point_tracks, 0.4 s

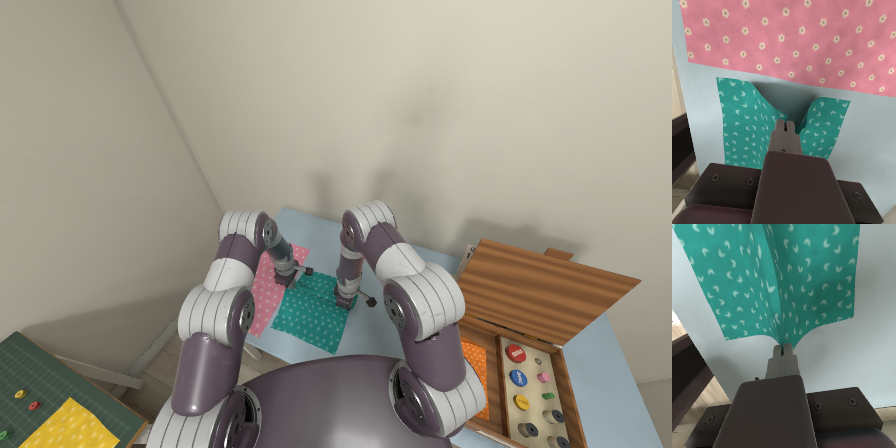R 41 304 835, 1 69 72, 39 -67 64, 2. L -179 242 894, 0 68 74, 39 -68 62, 2. Base. Camera 936, 0 -69 -73
0: (347.0, 289.0, 0.748)
1: (345.0, 307.1, 0.828)
2: (347.1, 301.8, 0.842)
10: (285.3, 267.7, 0.806)
11: (291.6, 281.3, 0.901)
12: (288.8, 285.9, 0.888)
base: (0.000, 0.000, 0.000)

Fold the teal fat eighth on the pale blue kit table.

0: (343.2, 290.7, 0.683)
1: (341.4, 310.5, 0.762)
2: (343.7, 304.7, 0.776)
10: (275.8, 268.0, 0.738)
11: (283.4, 283.2, 0.832)
12: (280.5, 287.8, 0.819)
